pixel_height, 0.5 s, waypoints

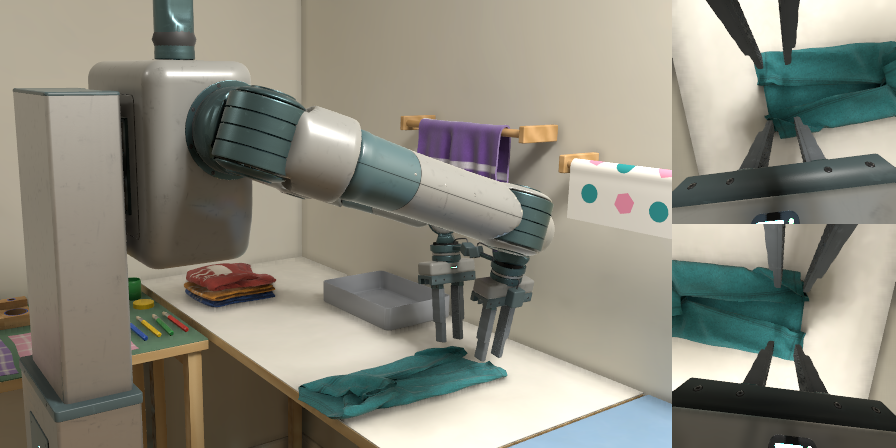R 323 575 1483, -13 99 11, 83 5 55, 37. L 255 574 1582, 5 98 -17, -83 -5 -55, 38. Base. Camera 631, 0 20 98, 100 -1 0

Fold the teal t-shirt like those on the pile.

R495353044488499505504 L453336046500501513505 B500500500
